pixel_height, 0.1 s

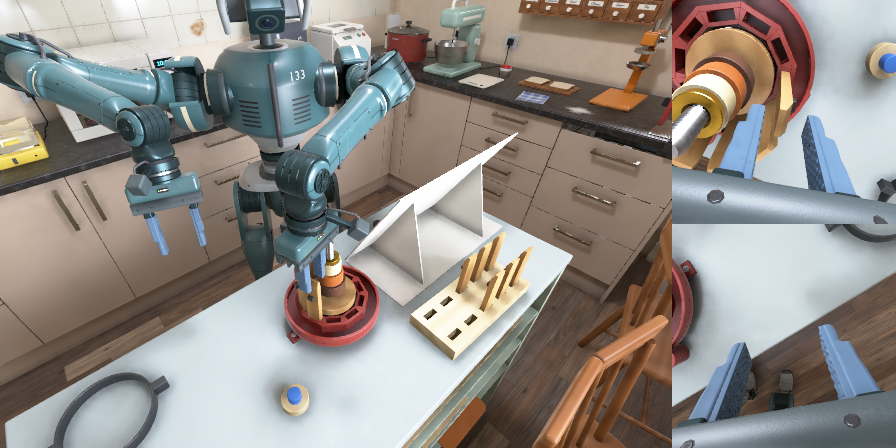R -289 414 468, 11 95 -29, -94 0 -35, 55. L -51 453 413, 0 100 -1, -54 -1 -84, 31. Base. Camera 617, -1 63 78, 100 2 0

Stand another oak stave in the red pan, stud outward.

L316268187500511500503 B500500500
